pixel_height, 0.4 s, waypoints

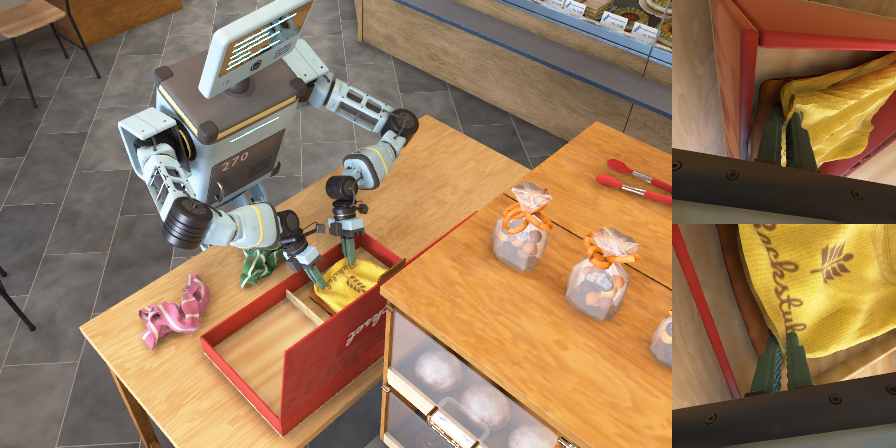R -75 1385 1205, 45 86 -25, 59 -50 -64, 8. L 11 1384 1292, 10 82 -56, 58 -51 -64, 7. Base. Camera 1433, -1 69 72, 100 2 0

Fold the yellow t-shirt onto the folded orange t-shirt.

R318281048500500500505 L349258048500500500515 B500500500
